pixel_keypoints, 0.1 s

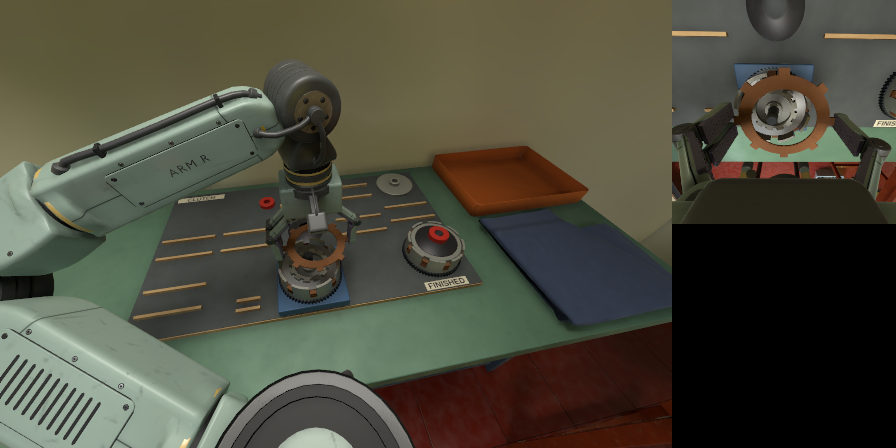R -36 37 453, 1 69 72, 98 -14 13, 116. Base. Camera 1312, 0 -70 -71

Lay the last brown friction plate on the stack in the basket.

R466469511436552507507536506
